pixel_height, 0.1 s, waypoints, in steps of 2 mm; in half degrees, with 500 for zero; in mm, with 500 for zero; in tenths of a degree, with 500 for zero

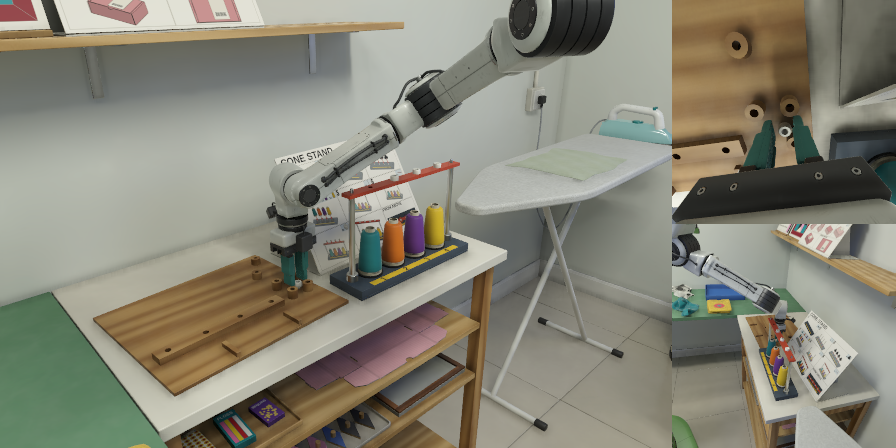R -103 560 1070, 0 100 0, 69 0 73, 27. Base. Camera 1396, -1 38 93, 100 2 0

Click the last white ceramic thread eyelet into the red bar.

R295278415500500500500 B500500500
